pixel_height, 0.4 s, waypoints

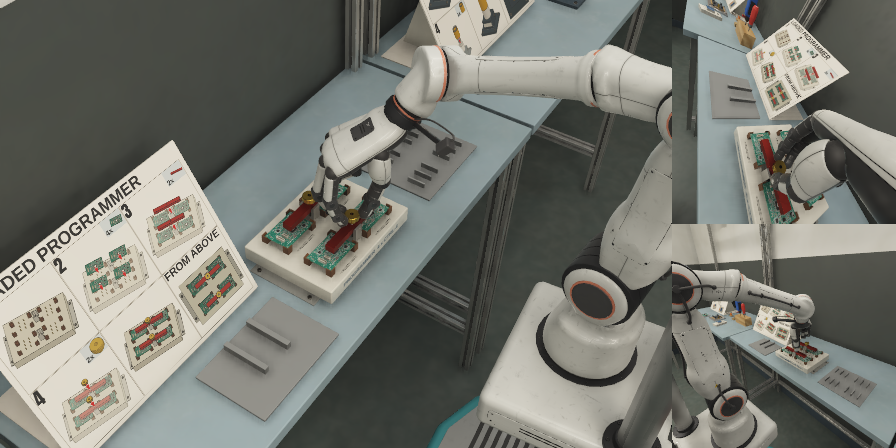R 27 1023 1036, -2 100 0, -98 -2 -18, 18, tips 21 47 177, 34 87 178, 9 85 178, -14 60 80, -31 59 72. Base. Camera 1121, 0 71 70, 100 0 0

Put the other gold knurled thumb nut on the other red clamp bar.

R352210097500500500495t500501500i500499500m500499500r500500500l501500500 B500500500
